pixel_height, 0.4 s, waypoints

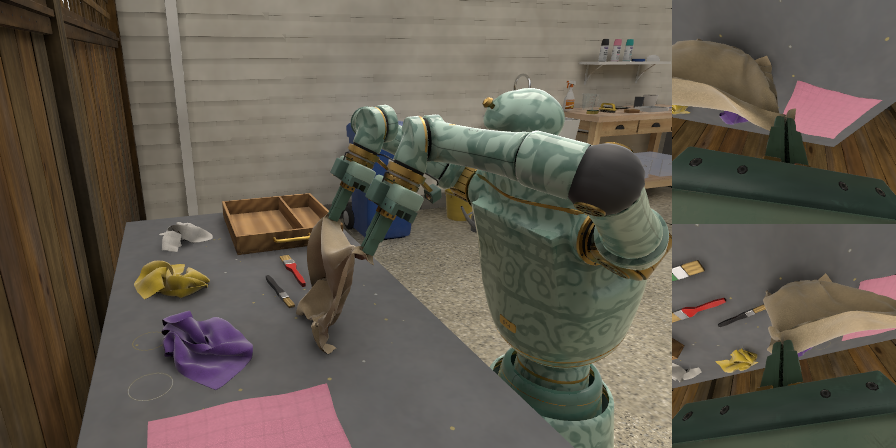R -5 321 972, -43 89 -15, 30 -2 -95, 2. L 58 318 780, -43 89 -15, 32 0 -95, 2. Base. Camera 563, 0 33 94, 100 0 0

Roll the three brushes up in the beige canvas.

R319187303496497517501 L356214306494500516501 B500500500
